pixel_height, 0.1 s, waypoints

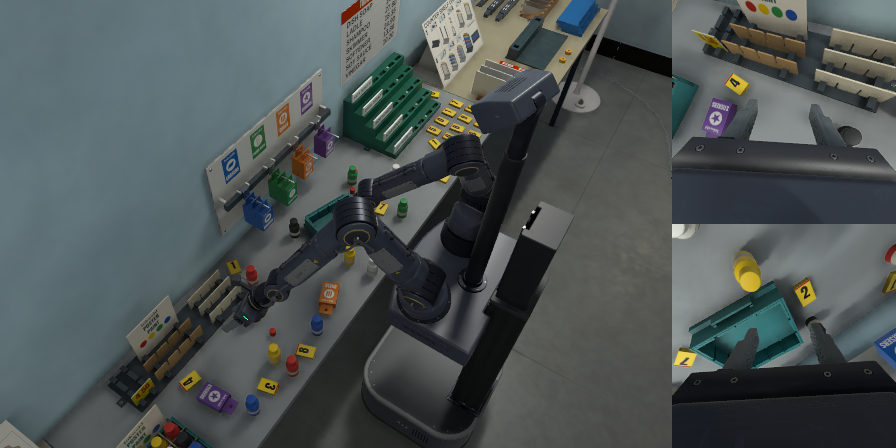R 19 1382 1119, -36 91 19, -90 -28 -35, 64. L -290 1387 786, -65 76 -2, 24 23 94, 64. Base. Camera 1533, 0 77 63, 100 0 0

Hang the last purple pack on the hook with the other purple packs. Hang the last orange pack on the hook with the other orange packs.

R338234146495506495500 L227327142499499490500 B501499500
